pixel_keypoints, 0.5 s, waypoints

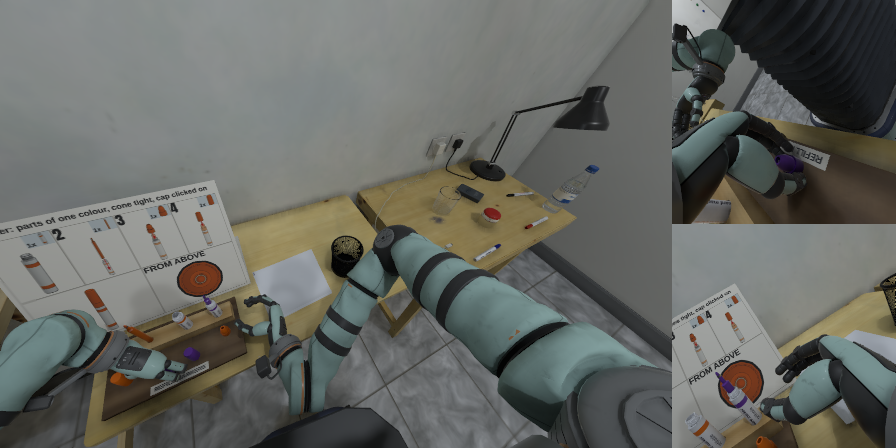R -202 196 496, -96 -5 27, 22 -71 67, 31, tips 13 18 104, 18 61 105, 3 61 105. L -358 316 472, -8 67 74, -100 -9 -2, 28, tips 12 -19 104, 18 -59 105, 3 -59 105. Base. Camera 614, 7 -67 -74

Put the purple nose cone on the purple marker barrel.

R457643501402649496415612505t500500500i500499500m500500500 L297704500322721501339723500t500493500i500508500m500508500
